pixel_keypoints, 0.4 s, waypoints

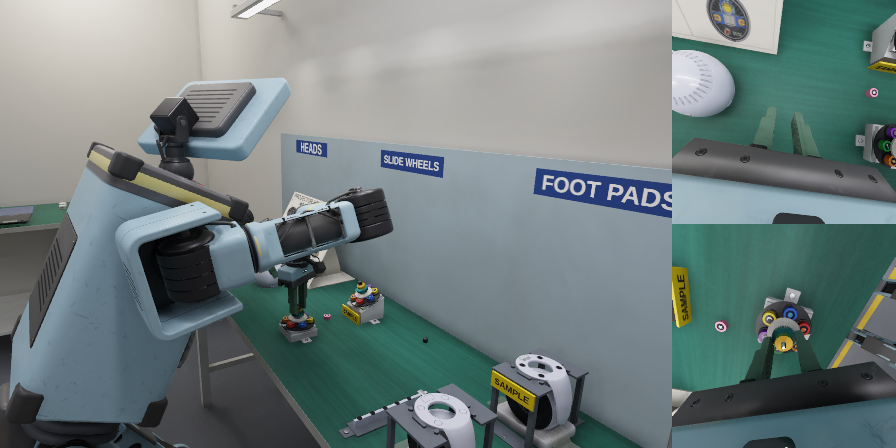R -102 222 1162, -1 97 25, -51 21 -84, 30. L -199 154 1374, 44 79 42, 43 22 -88, 23. Base. Camera 578, 1 -97 -24

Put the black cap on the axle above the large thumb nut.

R461558501467615504456627496 L417527500 B500500500
